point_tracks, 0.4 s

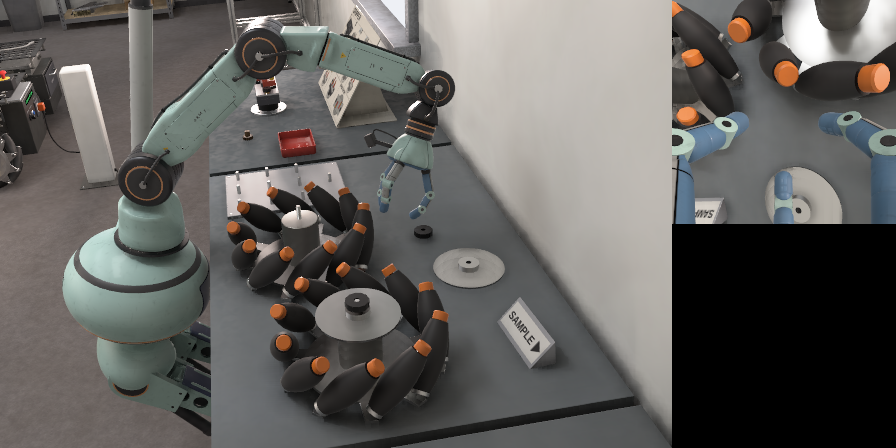R 120 -37 1513, -30 94 18, 50 -1 87, 69, tips 0 -43 147, 37 22 146, -37 21 146. Base. Camera 895, -7 -86 -51
0: (412.1, 149.7, 1.491)
1: (383.8, 204.9, 1.474)
2: (402.3, 205.5, 1.552)
3: (0.000, -0.043, 0.147)
4: (0.037, 0.022, 0.146)
5: (-0.037, 0.021, 0.146)
base: (0.000, 0.000, 0.000)

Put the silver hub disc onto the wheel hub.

0: (437.8, 160.2, 1.470)
1: (412.5, 218.9, 1.481)
2: (438.5, 212.4, 1.545)
4: (0.038, 0.022, 0.146)
